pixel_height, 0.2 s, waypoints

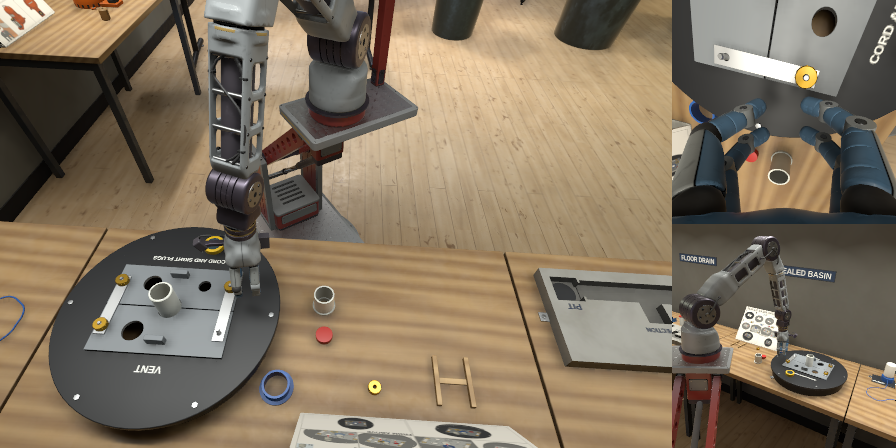R -172 708 448, -5 99 -12, -20 11 97, 35, tips 18 -26 146, 18 26 146, -18 26 146, -18 -25 146. Base. Camera 836, 2 75 66, 100 -3 0

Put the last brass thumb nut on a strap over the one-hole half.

R282302119467446521501t500500500i500501500m500501500r500499500 B500500500
